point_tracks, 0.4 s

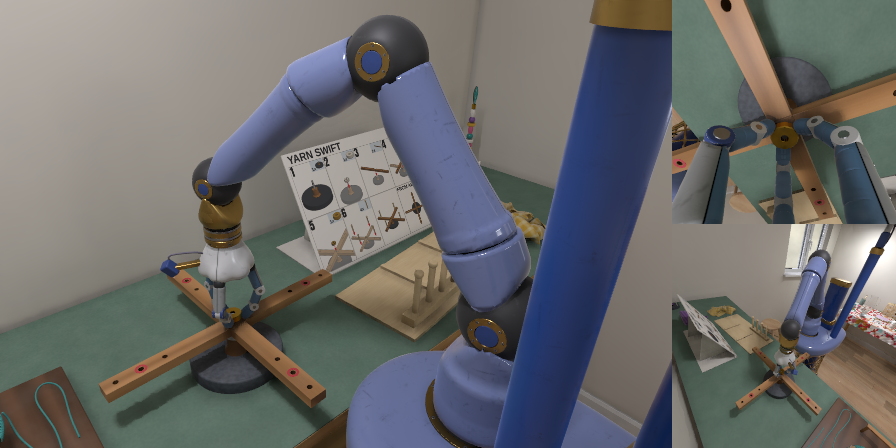R -183 158 858, -1 89 46, 14 -45 88, 25, tips 0 -20 145, 18 10 145, -19 10 145. Base. Camera 1471, 1 -88 -47
0: (224.6, 254.0, 0.803)
1: (226.9, 320.6, 0.838)
2: (235.4, 304.8, 0.878)
3: (0.000, -0.020, 0.145)
4: (0.018, 0.010, 0.145)
5: (-0.019, 0.010, 0.145)
base: (0.000, 0.000, 0.000)

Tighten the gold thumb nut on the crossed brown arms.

0: (225.0, 253.7, 0.803)
1: (222.8, 314.9, 0.851)
2: (239.1, 309.3, 0.865)
3: (0.000, -0.003, 0.137)
4: (-0.006, -0.001, 0.131)
5: (0.004, -0.003, 0.132)
